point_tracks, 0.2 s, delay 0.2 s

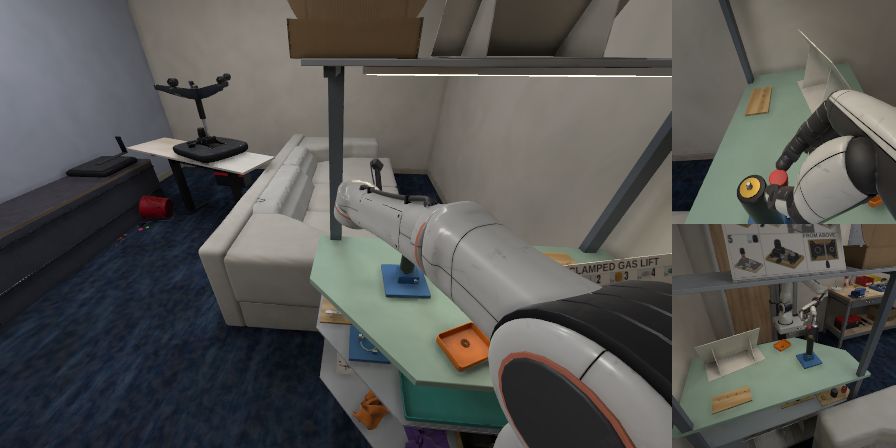R 227 18 725, 20 22 95, 95 17 -24, 8, tips 21 47 176, 22 88 178, 10 64 89, -15 60 80, -31 59 73. Base. Camera 692, 0 -83 -56
0: (419.7, 219.8, 0.611)
1: (409.9, 228.6, 0.729)
2: (420.0, 230.4, 0.722)
3: (0.021, 0.047, 0.176)
4: (0.022, 0.088, 0.178)
5: (0.010, 0.064, 0.089)
6: (-0.015, 0.060, 0.080)
7: (-0.031, 0.059, 0.073)
base: (0.000, 0.000, 0.000)

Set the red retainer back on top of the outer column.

0: (419.7, 215.9, 0.633)
1: (411.6, 225.3, 0.750)
2: (418.7, 226.5, 0.745)
3: (0.022, 0.056, 0.174)
4: (0.023, 0.078, 0.175)
5: (0.009, 0.063, 0.090)
7: (-0.030, 0.059, 0.073)
